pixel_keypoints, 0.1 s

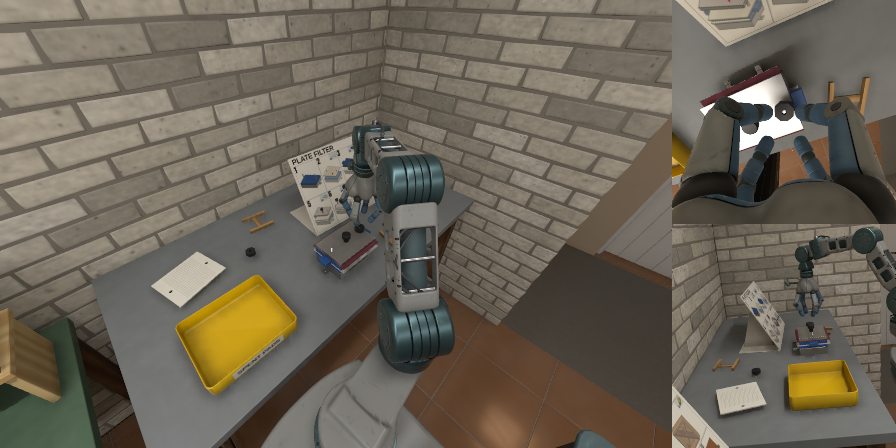R 82 -29 864, 0 75 66, 92 26 -30, 48, tips 0 -33 157, 33 0 157, 0 34 157, -34 0 157. Base. Camera 704, 0 -75 -66

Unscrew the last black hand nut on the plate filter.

R526447514512487514534496511t500499500i501500500m500500500r500500500 B500500500
